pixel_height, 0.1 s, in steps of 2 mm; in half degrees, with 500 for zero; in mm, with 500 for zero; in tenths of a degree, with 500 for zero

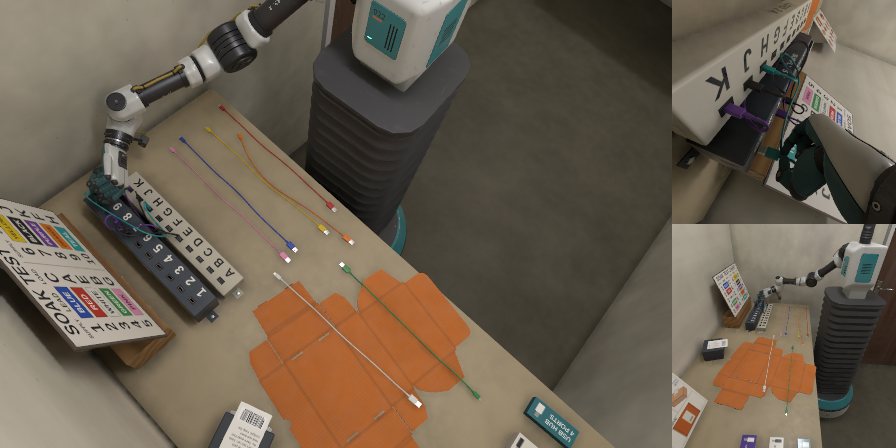R -486 1111 531, -72 35 -61, 65 0 -76, 0, tips 16 38 107, 19 52 109, 7 45 63, -10 43 56, -22 42 51. Base. Camera 2041, 10 91 40, 99 -11 0

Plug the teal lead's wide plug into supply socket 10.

R093197462499502498500t503508496i502492495m500500500r501499500l501500501 B500500500
